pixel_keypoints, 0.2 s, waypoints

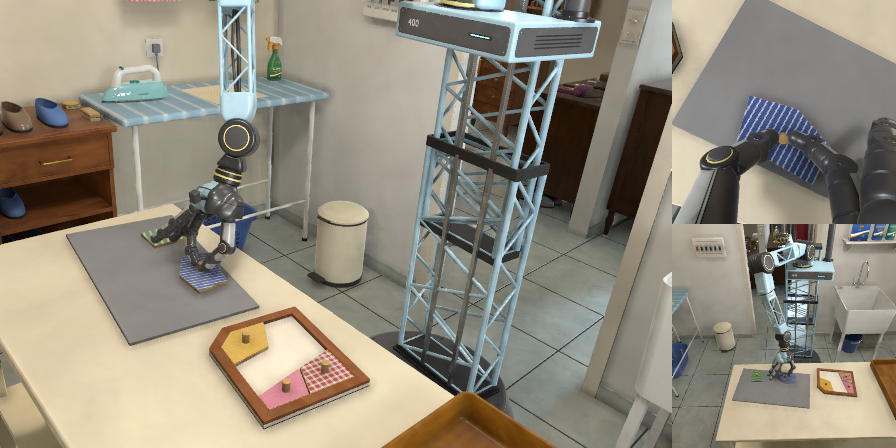R -296 77 1319, -32 94 10, -83 -33 44, 11, tips 0 -19 176, 30 117 164, 0 15 178, -30 120 160. Camera 702, 7 -90 -43

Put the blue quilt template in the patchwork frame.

R385461487372541489366535485t500506498i500497502m500491497r500492506
